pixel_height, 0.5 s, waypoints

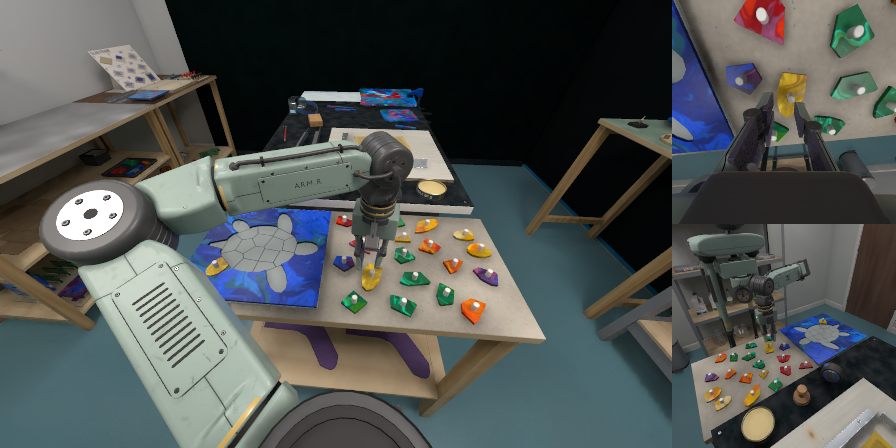R 75 425 353, 0 100 0, 98 0 -22, 26. Base. Camera 494, 0 67 74, 100 0 0

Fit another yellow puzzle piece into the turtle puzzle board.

R373260065500500499501
